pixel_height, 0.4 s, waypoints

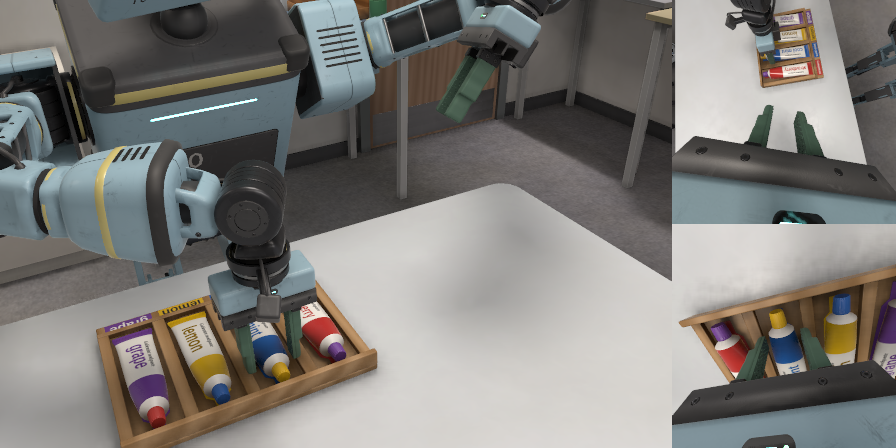R -102 522 573, 0 100 0, -90 0 -43, 46. L 126 277 720, -53 81 -24, -11 22 97, 31. Base. Camera 553, -2 51 86, 100 5 0

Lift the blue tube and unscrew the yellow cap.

R271352030500500500484 L451107276500500500500 B500500500
